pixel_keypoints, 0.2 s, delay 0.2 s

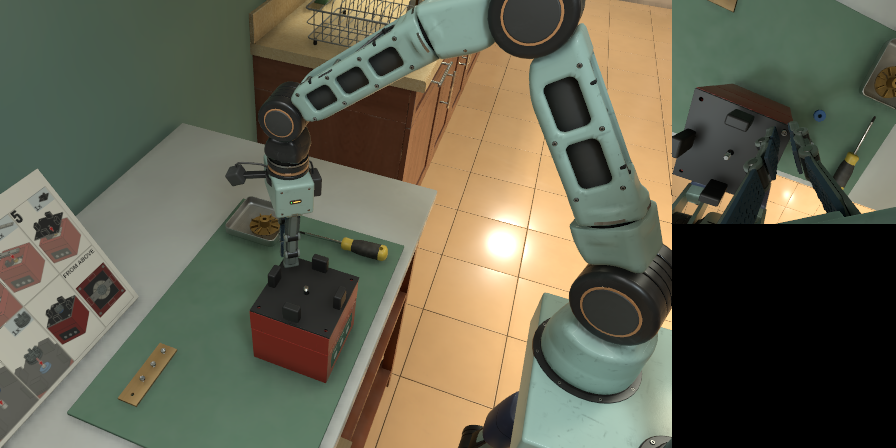R -83 49 976, -5 74 67, -29 -65 70, 16. Base. Camera 855, 5 -74 -67

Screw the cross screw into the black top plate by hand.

R452461501462543510443535491 B500500500
